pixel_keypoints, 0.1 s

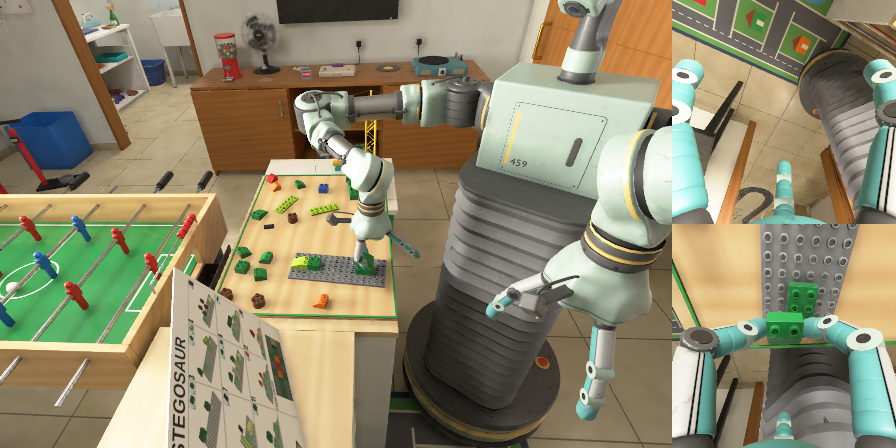R 84 84 890, 4 78 62, 59 -52 62, 92, tips 0 -24 146, 21 13 146, -98 56 127. L 280 145 444, 5 78 62, -78 -36 51, 142, tips 0 82 147, 71 -41 147, -71 -41 147. Base. Camera 708, -5 -78 -62

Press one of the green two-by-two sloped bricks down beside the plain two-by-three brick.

R548492517535564523556531509t500506498i494492497m500500500 L762572500 B500500500
